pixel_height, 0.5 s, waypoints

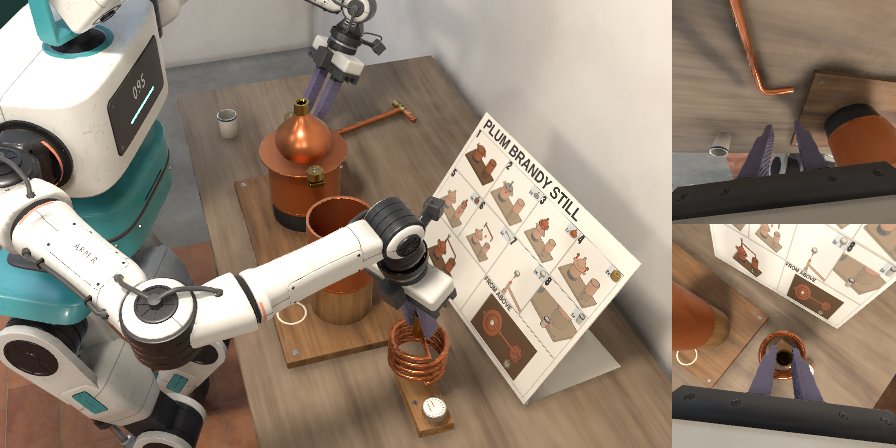R 121 895 759, 21 95 22, 72 0 -70, 24. L -66 949 1374, -42 87 -26, 53 0 -85, 35. Base. Camera 1053, -1 67 74, 100 1 0

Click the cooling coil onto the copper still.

R395204339500500500476 L308118104 B500500500
